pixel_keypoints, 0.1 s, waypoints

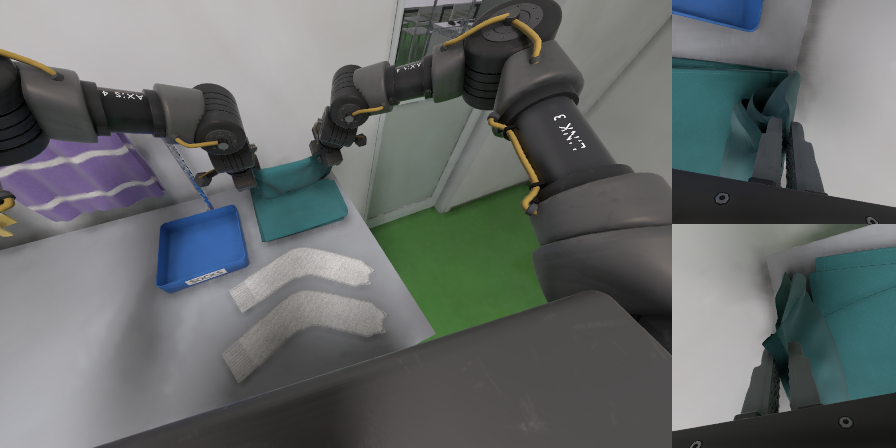R -48 -211 694, -25 1 97, 30 95 7, 10. L -258 -139 638, -25 1 97, -30 -95 -7, 6. Base. Head -15 52. Camera 1398, 0 -61 -79

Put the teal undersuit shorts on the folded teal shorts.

R500411512489420510491429510 L412445513416451511418460510 B500500500 E501500
